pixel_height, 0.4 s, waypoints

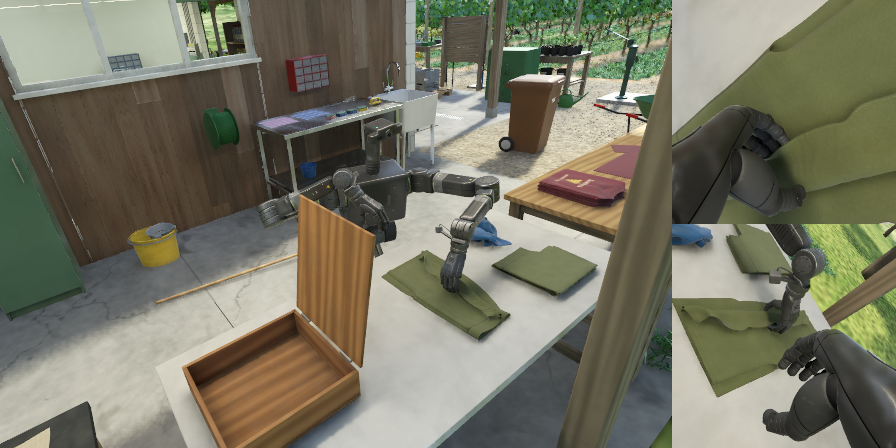R 80 729 1328, 0 100 0, 95 0 -33, 50, tips 15 14 124, 21 79 125, 4 79 125, -13 80 122, -27 82 109. L 372 950 1247, 32 93 19, 72 -37 59, 49, tips 15 -15 124, 21 -78 125, 4 -79 125, -13 -80 122, -28 -82 109. Base. Camera 982, -4 47 88, 100 9 0

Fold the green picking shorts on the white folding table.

R373225253500500500501t500500500i500500500m500500500r500500500l500500500 L453281030500500500487t500494500i500507500m500508500r500508500l500507500 B500500500
